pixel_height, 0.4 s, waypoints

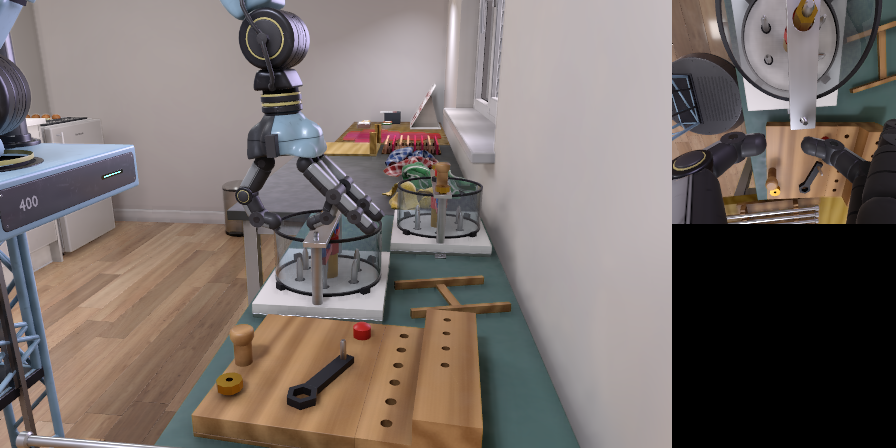R -68 245 791, 6 100 0, 97 -6 -24, 41, tips 0 -33 158, 30 125 157, 0 31 160, -30 123 158. Camera 406, 0 29 96, 100 1 0

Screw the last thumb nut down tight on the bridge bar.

R258279133499543500499t500500500i500500500m500501500r500502498
